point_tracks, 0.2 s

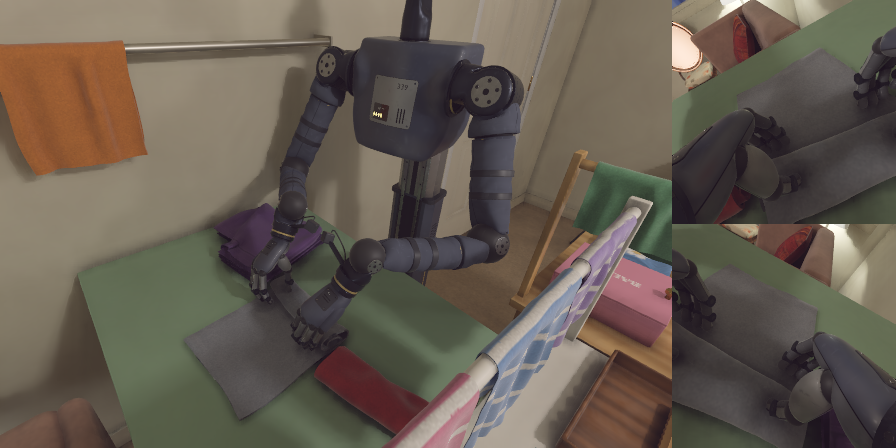R -143 172 872, 17 91 39, -76 37 -53, 41, tips 15 18 125, 21 74 126, 4 74 125, -13 75 122, -28 77 110. L -55 231 782, -14 70 70, 77 -36 53, 40, tips 14 -20 125, 21 -75 126, 4 -75 126, -13 -75 122, -28 -77 110. Base. Camera 1441, 3 -85 -53
0: (265.5, 249.8, 0.825)
1: (287.6, 286.3, 0.888)
2: (266.9, 297.8, 0.856)
3: (0.015, 0.018, 0.125)
4: (0.021, 0.074, 0.126)
5: (0.004, 0.074, 0.125)
6: (-0.013, 0.075, 0.122)
7: (-0.028, 0.077, 0.110)
10: (316.1, 296.2, 0.698)
11: (321.1, 319.3, 0.798)
12: (299.4, 333.3, 0.766)
13: (0.014, -0.020, 0.125)
14: (0.021, -0.075, 0.126)
15: (0.004, -0.075, 0.126)
16: (-0.013, -0.075, 0.122)
17: (-0.028, -0.077, 0.110)
base: (0.000, 0.000, 0.000)

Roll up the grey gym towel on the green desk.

0: (268.3, 248.3, 0.830)
1: (288.5, 286.4, 0.890)
2: (265.0, 297.8, 0.851)
3: (0.016, 0.014, 0.125)
4: (0.021, 0.077, 0.126)
5: (0.004, 0.077, 0.125)
6: (-0.013, 0.077, 0.122)
7: (-0.028, 0.080, 0.110)
10: (319.2, 294.4, 0.702)
11: (321.4, 319.9, 0.799)
12: (298.0, 333.4, 0.762)
13: (0.015, -0.017, 0.125)
14: (0.021, -0.077, 0.125)
15: (0.004, -0.077, 0.126)
16: (-0.012, -0.077, 0.122)
17: (-0.028, -0.079, 0.110)
